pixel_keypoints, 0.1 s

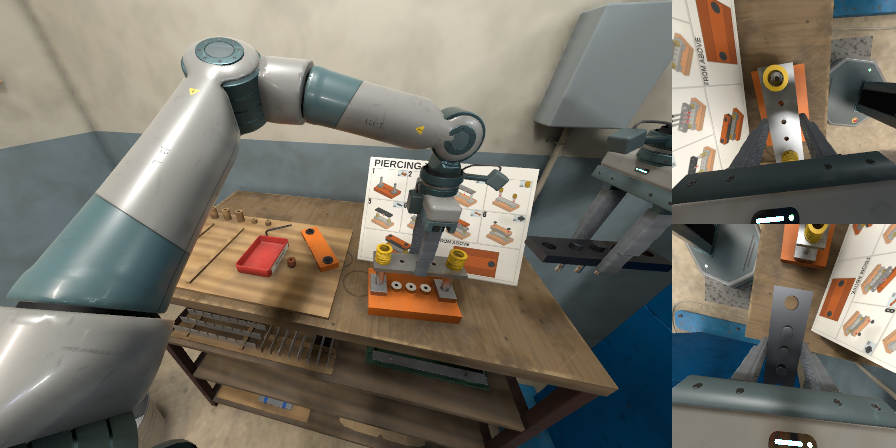R 457 52 399, 0 83 56, 12 -55 83, 56. L 179 78 488, 0 83 55, -12 55 -83, 56. Base. Head 22 33. Camera 463, 0 -83 -56

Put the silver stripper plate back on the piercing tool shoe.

R807446491772558504741522483 L590493522581577529577546510 B500500500 E499500
